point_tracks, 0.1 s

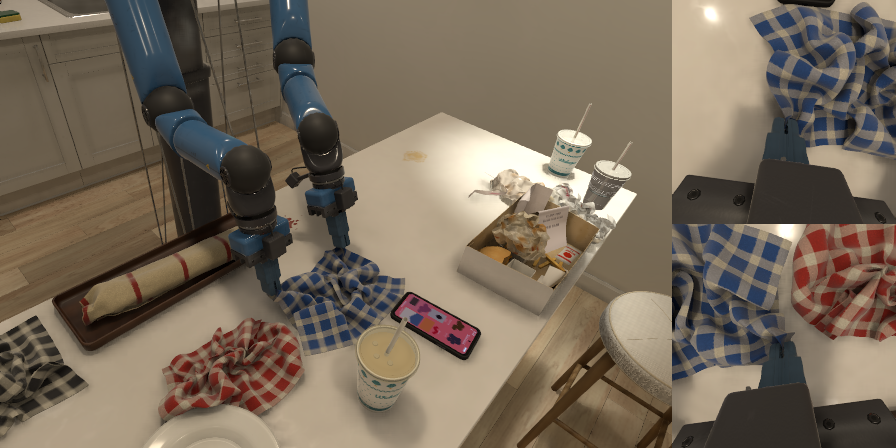R -117 110 780, 10 87 48, -68 41 -61, 3. L 10 33 891, 20 91 38, -68 40 -61, 2. Base. Camera 1560, 9 -77 -63
0: (257.5, 226.2, 0.723)
1: (274.8, 281.3, 0.787)
2: (265.0, 287.6, 0.773)
10: (328.2, 184.4, 0.846)
11: (336.4, 241.6, 0.884)
12: (343.6, 237.0, 0.898)
base: (0.000, 0.000, 0.000)

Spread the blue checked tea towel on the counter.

0: (255.2, 220.3, 0.716)
1: (273.0, 276.2, 0.780)
2: (262.6, 282.7, 0.766)
10: (330.0, 177.8, 0.845)
11: (337.9, 235.5, 0.883)
12: (345.6, 230.7, 0.898)
